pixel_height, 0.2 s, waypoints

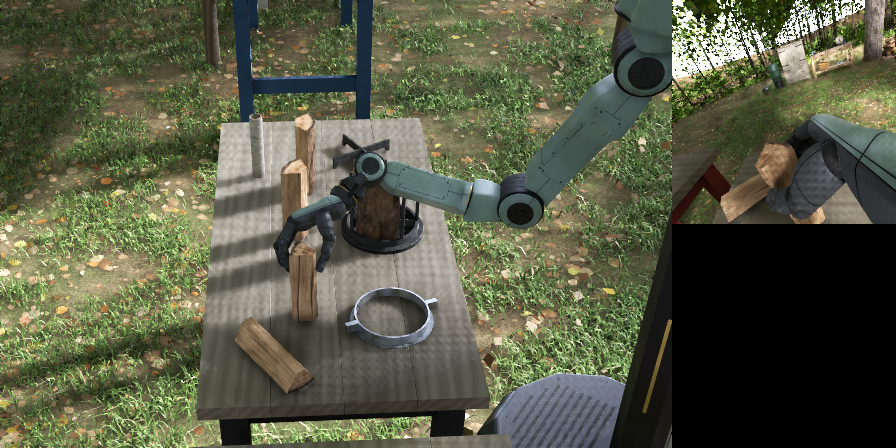R -67 1252 1572, -8 59 -80, -100 0 10, 48, tips 19 23 148, 28 91 150, 5 90 150, -17 85 145. Base. Camera 1412, 0 59 81, 100 0 0

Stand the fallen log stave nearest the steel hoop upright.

R303263157493500500485t501529493i499480496m500491498r500497500 B500500500
